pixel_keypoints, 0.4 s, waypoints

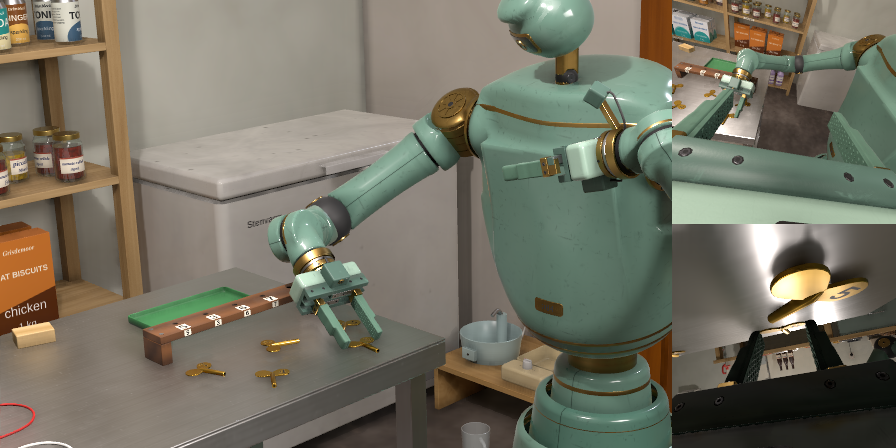R 35 169 1704, 48 71 -51, 83 -18 53, 49. L 285 -82 1561, -62 8 78, 75 -20 62, 110. Camera 637, -4 -96 -27

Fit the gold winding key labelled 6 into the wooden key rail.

R484568499506660501536648497 L771395500
